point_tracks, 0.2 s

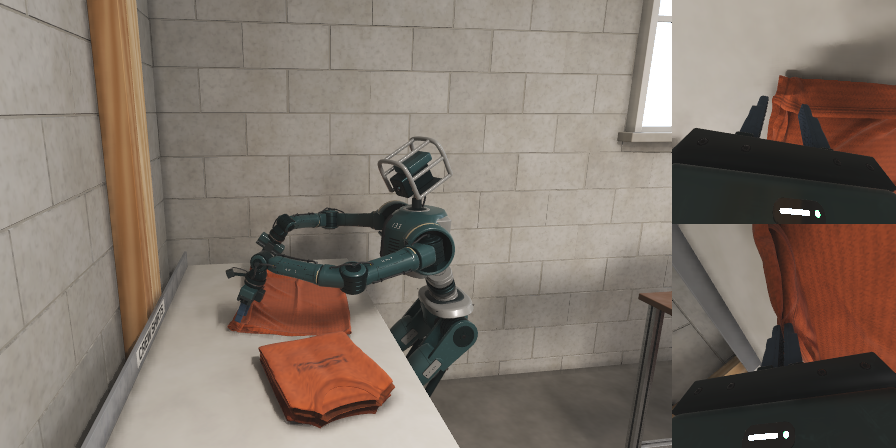R -326 161 1988, -58 79 19, 81 57 12, 3. L -317 306 1602, -37 89 27, 16 -23 96, 43. Base. Camera 1527, 0 -97 -23
0: (272.9, 239.1, 1.965)
1: (254.5, 260.1, 1.986)
2: (259.2, 263.3, 1.989)
10: (252.3, 283.6, 1.569)
11: (243.9, 310.3, 1.632)
12: (237.2, 318.0, 1.572)
base: (0.000, 0.000, 0.000)

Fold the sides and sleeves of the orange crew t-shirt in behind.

0: (273.5, 236.2, 1.968)
1: (255.4, 257.5, 1.989)
2: (259.7, 260.3, 1.992)
10: (253.6, 281.6, 1.567)
11: (245.7, 308.8, 1.630)
12: (237.2, 315.4, 1.570)
